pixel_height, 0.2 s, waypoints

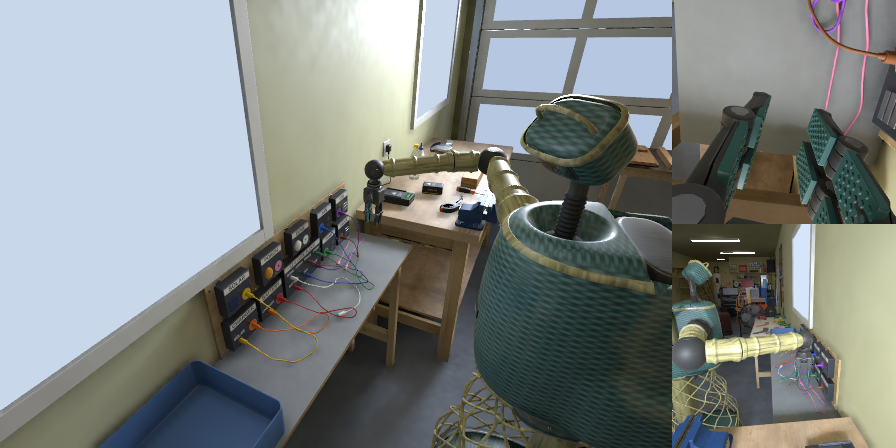R 151 784 1482, -1 100 -2, -80 1 60, 34. Base. Camera 942, -1 48 88, 100 2 0

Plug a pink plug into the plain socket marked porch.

R366224109501489500500 B500500500
